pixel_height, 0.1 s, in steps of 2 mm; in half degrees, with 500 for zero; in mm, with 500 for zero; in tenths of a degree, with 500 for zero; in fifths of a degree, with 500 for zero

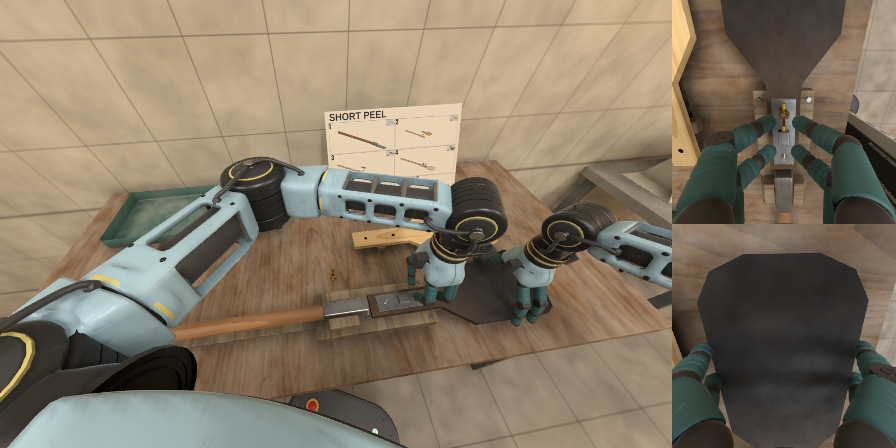R 388 497 235, 0 100 0, 14 0 -99, 112, tips 18 -77 124, 19 76 125, -19 76 125, -19 -77 125. L 179 432 206, 0 100 0, 13 0 -99, 16, tips 18 16 131, 19 -16 131, -19 -16 131, -19 16 131. Base. Head 17 49. Camera 1358, 0 75 66, 100 0 0

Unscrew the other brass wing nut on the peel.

R500287430500500500500t500514506i500474509m500473509r500531510 L425290451500500500491t500495500i500505500m500505500r500495500 B500500500
